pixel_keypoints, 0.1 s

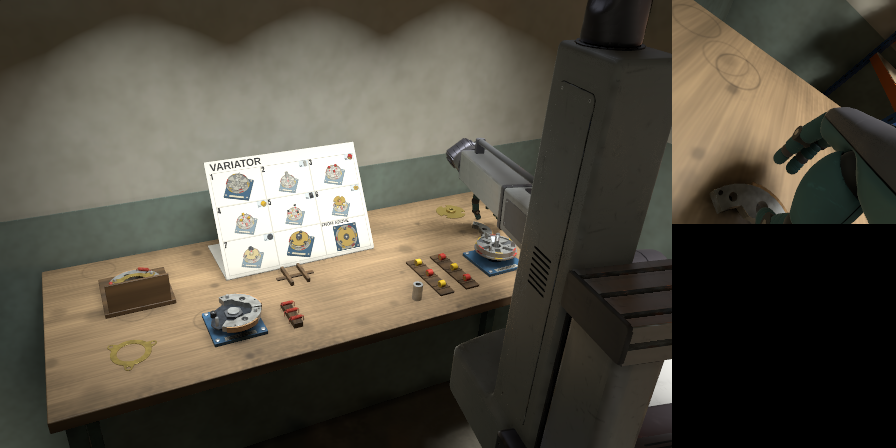R 445 -27 1746, -2 89 46, 98 -8 19, 43, tips 15 19 122, 24 77 123, 6 77 123, -8 31 78, -18 32 70. Base. Camera 1674, 2 -89 -46

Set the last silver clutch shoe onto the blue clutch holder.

R655439500639496500659493500t499499500r500500499l500500500 B500500500
